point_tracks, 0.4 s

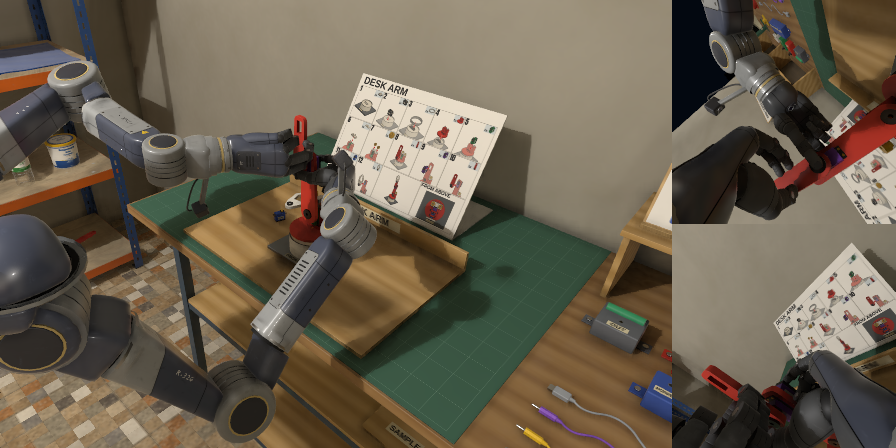R -51 -115 967, -72 -34 60, 69 -37 62, 39, tips 15 10 125, 15 84 126, 6 44 74, -10 40 66, -21 39 60. L -71 -141 920, 53 -43 73, -85 -34 41, 17, tips 15 -31 124, 23 -63 125, 6 -62 125, -10 -43 56, -22 -42 51. Base. Camera 657, 3 -84 -55
0: (355.0, 181.8, 0.894)
1: (297.4, 168.1, 0.949)
2: (319.6, 159.0, 0.985)
3: (0.015, 0.010, 0.125)
4: (0.015, 0.084, 0.126)
5: (0.006, 0.044, 0.074)
6: (-0.010, 0.040, 0.066)
7: (-0.021, 0.039, 0.060)
10: (254.4, 169.3, 0.833)
11: (288.5, 143.5, 0.928)
12: (304.8, 149.0, 0.913)
13: (0.015, -0.031, 0.124)
14: (0.023, -0.063, 0.125)
15: (0.006, -0.062, 0.125)
16: (-0.010, -0.043, 0.056)
17: (-0.022, -0.042, 0.051)
base: (0.000, 0.000, 0.000)

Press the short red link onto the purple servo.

0: (355.0, 181.8, 0.894)
1: (299.0, 167.5, 0.951)
2: (318.1, 159.6, 0.982)
3: (0.015, 0.015, 0.125)
4: (0.015, 0.077, 0.126)
6: (-0.010, 0.041, 0.066)
10: (254.4, 169.5, 0.833)
11: (291.8, 144.8, 0.925)
12: (301.4, 148.0, 0.916)
13: (0.016, -0.044, 0.120)
14: (0.023, -0.059, 0.123)
15: (0.005, -0.056, 0.122)
16: (-0.011, -0.043, 0.056)
